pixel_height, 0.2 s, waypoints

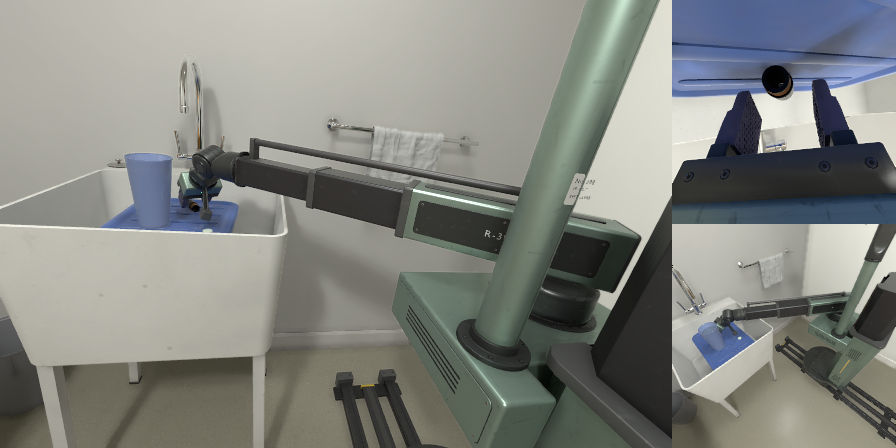R -378 280 842, -47 72 51, -73 0 -68, 50. Base. Camera 563, 4 34 94, 99 -13 0

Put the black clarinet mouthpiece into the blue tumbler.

R193202268490499491500 B500500500
